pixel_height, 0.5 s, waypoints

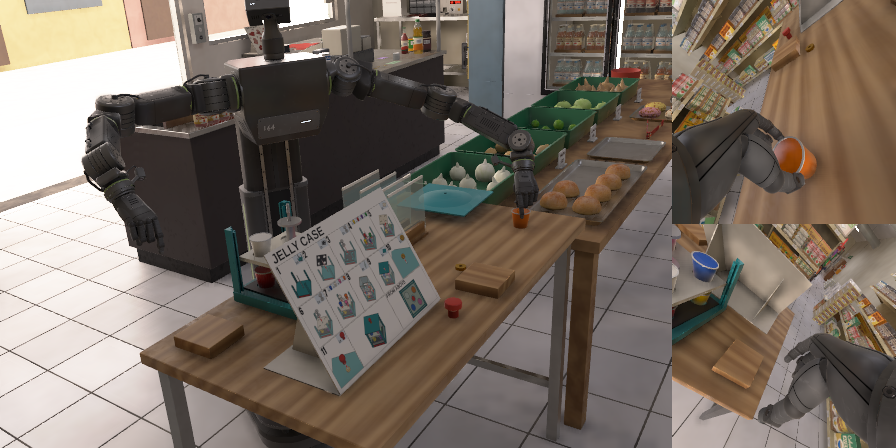R -445 535 1295, 0 100 0, 76 0 -65, 47, tips 13 -2 104, 13 80 105, 5 36 62, -8 34 55, -18 33 50. L 484 715 1786, 0 100 0, 10 0 99, 30, tips 13 -10 104, 13 -68 105, 5 -38 53, -8 -35 47, -18 -35 43. Base. Camera 763, -3 37 93, 100 8 0

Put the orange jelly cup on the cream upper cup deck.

R149244228t500500500i501500500m500500500r500500499l500500500 L503158220500504500485t500491499i501509499m500500500r500501501l500500500 B500500500
